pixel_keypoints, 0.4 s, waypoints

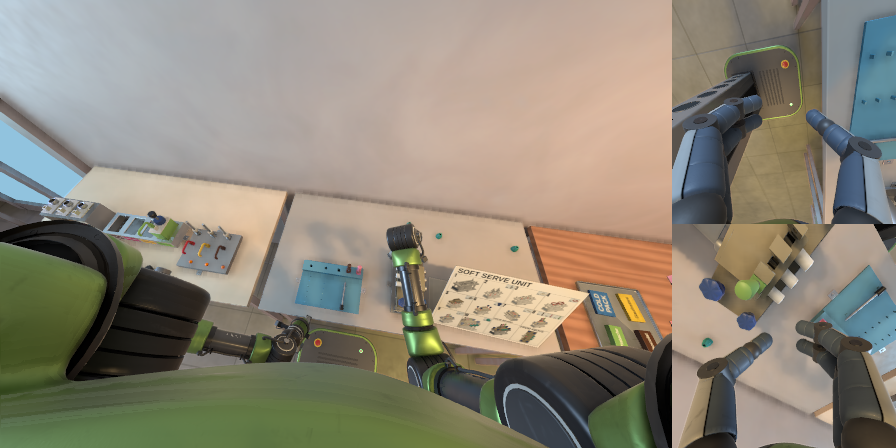R 241 116 854, -2 50 87, -80 51 -32, 26, tips 0 -22 145, 12 21 146, -12 21 147. L -126 419 849, 0 51 86, 41 -78 46, 48, tips 0 34 146, 12 -32 147, -12 -32 146. Base. Camera 1022, 0 -51 -86

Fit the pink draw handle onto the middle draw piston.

R527541603528554589519563592t500500500i500500500m500499500 L462658500471648503461679497t500500500i500499500m500500500 B500500500
